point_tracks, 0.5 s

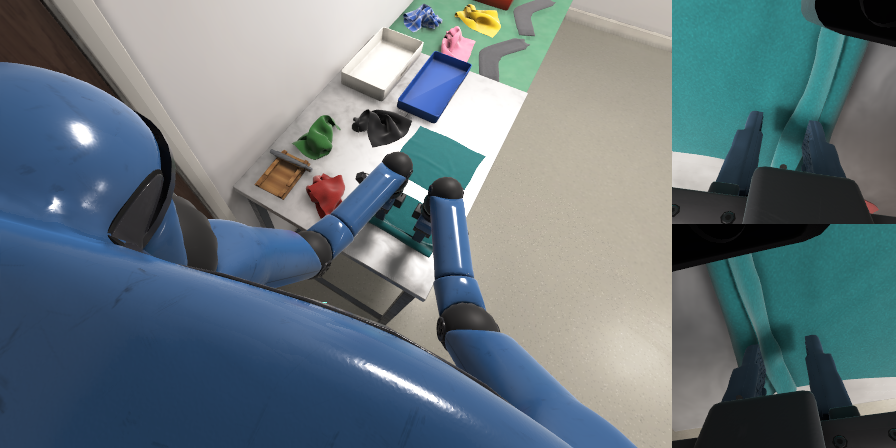R 257 25 905, 0 44 90, 55 -75 37, 36. L 150 -42 939, 0 44 90, -55 75 -37, 36. Base. Head 30 64. Camera 861, 0 -44 -90
0: (431.7, 212.6, 0.798)
1: (415.8, 238.5, 0.895)
2: (424.2, 224.5, 0.916)
10: (389.2, 188.8, 0.831)
11: (378.5, 216.2, 0.929)
12: (387.2, 203.1, 0.949)
base: (0.000, 0.000, 0.000)
head: (0.524, 1.113)

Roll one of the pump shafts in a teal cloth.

0: (434.7, 207.4, 0.798)
1: (417.8, 235.3, 0.893)
2: (427.6, 218.7, 0.918)
10: (391.9, 184.3, 0.830)
11: (380.1, 213.4, 0.926)
12: (390.3, 197.9, 0.950)
